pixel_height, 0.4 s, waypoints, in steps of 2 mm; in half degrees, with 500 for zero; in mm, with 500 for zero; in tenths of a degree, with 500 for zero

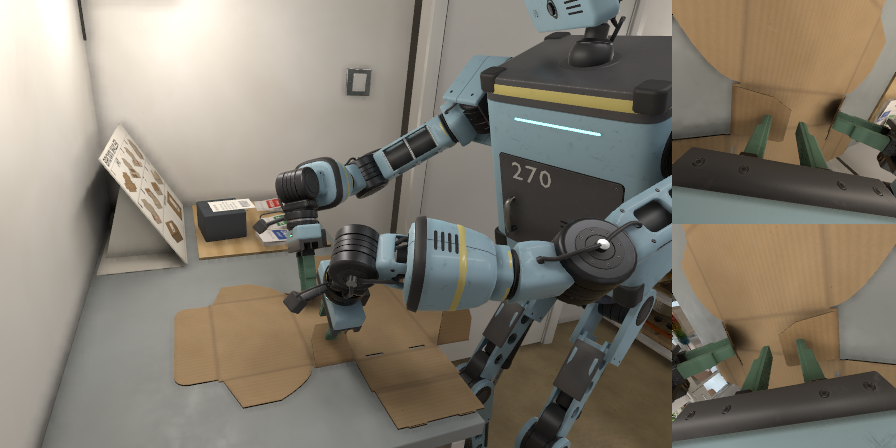R -32 454 768, 16 87 -46, -28 49 83, 35. L 10 453 647, -15 87 48, -27 -50 82, 35. Base. Camera 1301, 2 38 93, 100 -5 0

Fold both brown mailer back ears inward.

R309296414500500500499 L326327415500500500499 B499500500
